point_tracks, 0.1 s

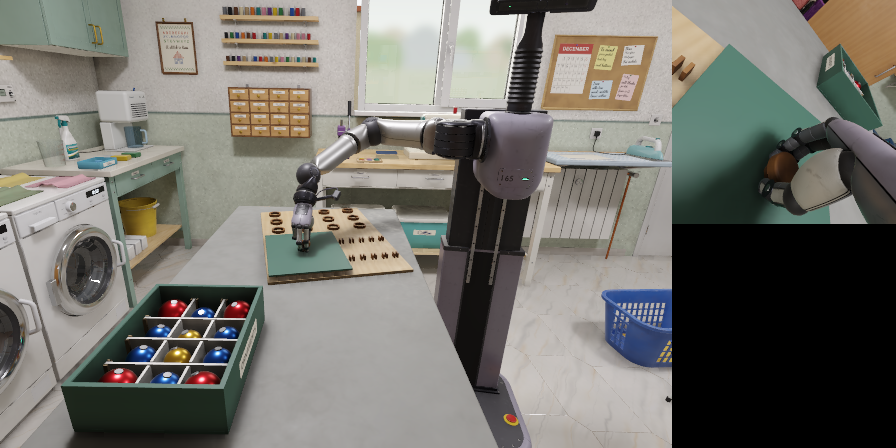R -84 60 1013, -2 94 34, -16 33 -93, 17, tips 13 25 104, 20 54 105, 5 54 105, -8 35 48. Base. Camera 1315, 2 -94 -34
0: (303.9, 203.0, 0.973)
1: (306.0, 242.5, 1.030)
2: (302.8, 247.6, 0.996)
3: (0.013, 0.025, 0.104)
4: (0.020, 0.054, 0.105)
5: (0.005, 0.054, 0.105)
6: (-0.008, 0.035, 0.048)
base: (0.000, 0.000, 0.000)

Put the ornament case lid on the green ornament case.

0: (303.9, 197.0, 0.968)
1: (305.3, 238.0, 1.018)
2: (303.4, 241.0, 0.998)
3: (0.014, 0.036, 0.100)
4: (0.019, 0.048, 0.103)
5: (0.005, 0.047, 0.102)
6: (-0.008, 0.036, 0.047)
